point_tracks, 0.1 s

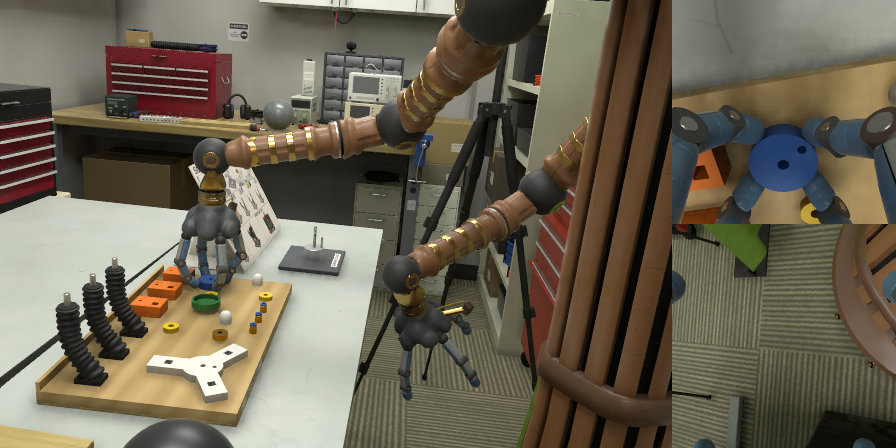R 240 322 1426, 36 76 53, -70 60 -38, 195, tips 0 -110 179, 109 0 179, 0 109 179, -109 0 179. L -287 125 1387, -7 96 28, 86 -8 50, 52, tips 0 34 179, 36 0 179, 0 -37 179, -36 0 179. Base. Camera 1311, 7 -96 -28
0: (422.0, 325.4, 1.361)
1: (464.7, 328.9, 1.467)
2: (406.8, 392.0, 1.384)
3: (0.000, -0.110, 0.179)
4: (0.109, 0.000, 0.179)
5: (0.000, 0.109, 0.179)
6: (-0.109, 0.000, 0.179)
10: (210.8, 227.6, 1.354)
11: (225.1, 275.6, 1.405)
12: (194.9, 279.6, 1.369)
13: (0.000, 0.034, 0.179)
14: (0.036, 0.000, 0.179)
15: (0.000, -0.037, 0.179)
16: (-0.036, 0.000, 0.179)
base: (0.000, 0.000, 0.000)

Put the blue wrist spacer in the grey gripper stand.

0: (421.9, 325.4, 1.361)
1: (464.6, 328.9, 1.467)
2: (406.7, 392.0, 1.384)
10: (210.7, 227.9, 1.354)
11: (221.7, 276.2, 1.401)
12: (198.4, 279.4, 1.374)
13: (0.000, 0.020, 0.172)
14: (0.017, 0.000, 0.170)
15: (0.000, -0.016, 0.169)
16: (-0.015, 0.000, 0.169)
